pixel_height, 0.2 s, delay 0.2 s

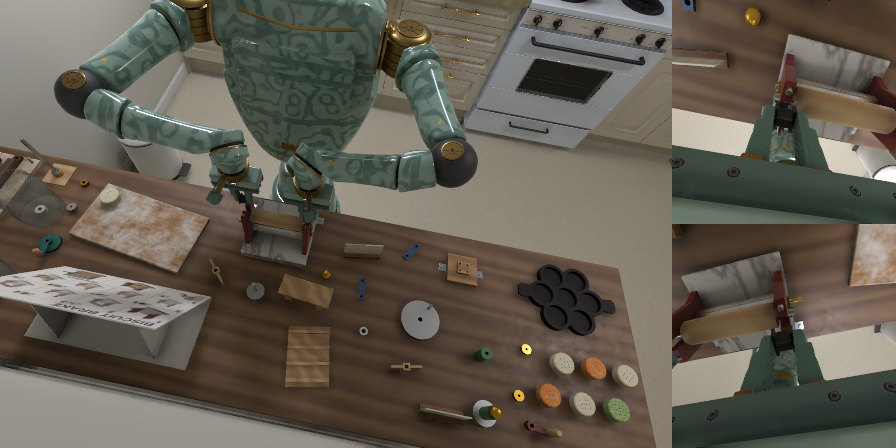R -176 809 518, 1 100 7, -99 0 17, 21. L -9 834 490, 0 100 0, -98 0 18, 21. Base. Camera 1014, 7 87 48, 100 -8 0

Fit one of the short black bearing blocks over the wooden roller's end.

R242196205500500500479 L307214173499500500490
